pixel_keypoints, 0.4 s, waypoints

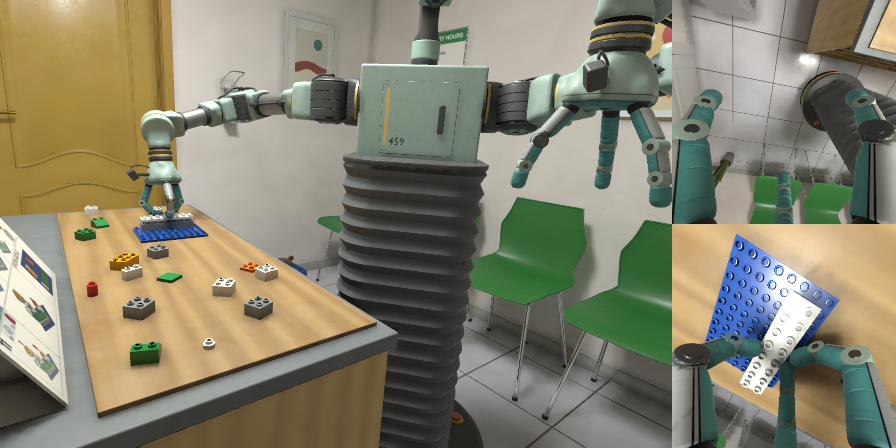R -456 -18 1061, 6 99 9, -56 -4 83, 23, tips 0 -34 135, 14 8 130, -5 7 132. L 315 -50 488, -5 97 24, -97 -10 20, 142, tips 0 82 147, 71 -41 147, -71 -41 147. Base. Camera 298, 6 -97 -23

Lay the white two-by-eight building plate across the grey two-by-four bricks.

R327425501332491507331491495t500505498i499500500m502494497 L773287499682431499825448499 B500500501
